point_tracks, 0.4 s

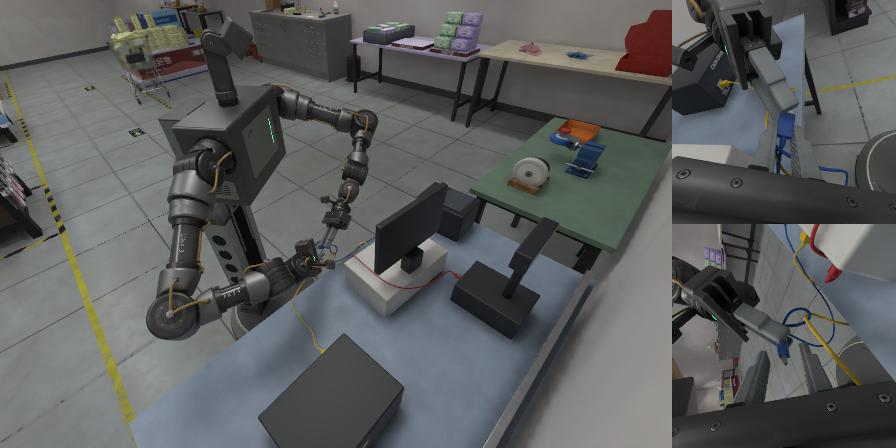R -57 83 1027, 29 -24 93, 25 95 17, 36. L -36 71 1049, -39 89 -22, -52 -1 85, 17. Base. Camera 871, -6 -74 -67
0: (304.4, 259.9, 0.916)
1: (315.9, 239.7, 1.023)
2: (320.2, 255.1, 1.032)
10: (338.0, 212.8, 1.076)
11: (322.1, 243.2, 1.065)
12: (327.3, 243.9, 1.034)
base: (0.000, 0.000, 0.000)

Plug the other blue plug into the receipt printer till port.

0: (301.3, 262.5, 0.893)
1: (313.4, 241.6, 1.000)
2: (317.8, 257.4, 1.009)
10: (338.0, 212.7, 1.076)
11: (323.3, 243.3, 1.058)
12: (326.1, 243.7, 1.041)
